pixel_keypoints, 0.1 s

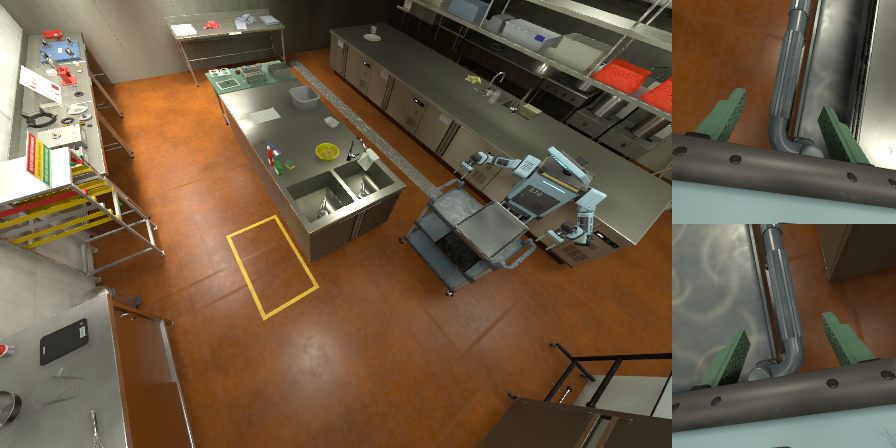R 1207 -482 2204, -55 68 48, -54 -73 42, 80. L 1684 168 1831, -56 68 48, -54 -73 41, 80. Base. Camera 2506, 8 -54 -84

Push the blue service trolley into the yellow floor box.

R628415508 L713519510694526509704540509
